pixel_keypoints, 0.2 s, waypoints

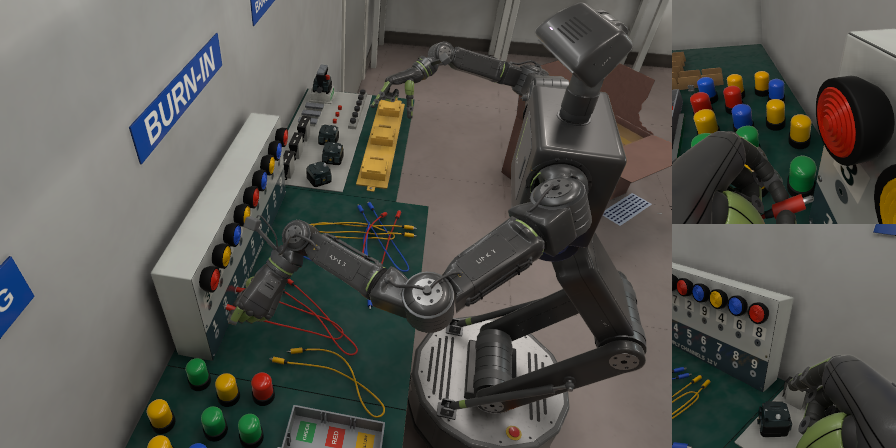R 167 -341 1563, -26 95 18, -95 -22 -23, 72, tips 15 -12 123, 16 105 124, 6 44 75, -10 40 66, -21 39 60. L -219 189 1118, -60 52 61, 19 -65 74, 1, tips 18 -35 106, 19 -56 108, 7 -45 63, -10 -43 56, -22 -42 50. Base. Camera 1030, 1 -74 -67

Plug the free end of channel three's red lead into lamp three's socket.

R566268500568333499541323501t500500500i500500500m500500500r500500500l500500500 L423595502396627500393635504t500493497i502508496m500500500r499501500l500500500 B500500500
